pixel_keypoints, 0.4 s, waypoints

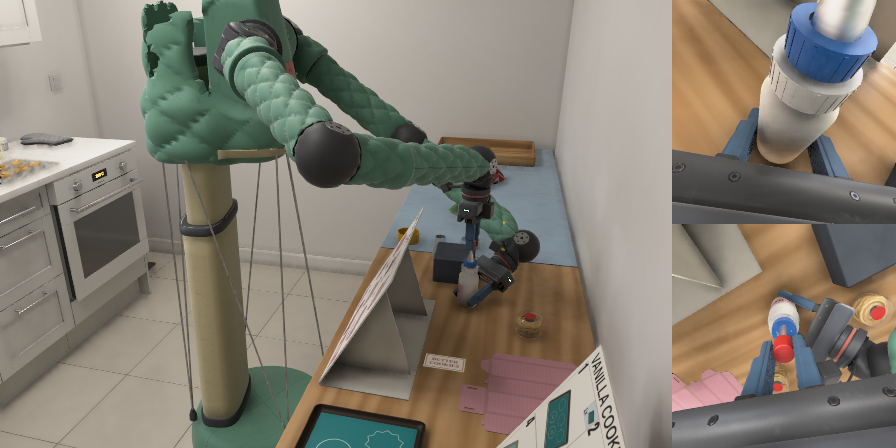R 342 48 1466, 2 93 37, 52 -33 79, 21. L 338 190 1519, -76 63 -13, -42 -33 84, 49. Base. Camera 774, -2 -93 -37

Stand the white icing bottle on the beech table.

R637469504631539507635533502 L660563500620599497634614503
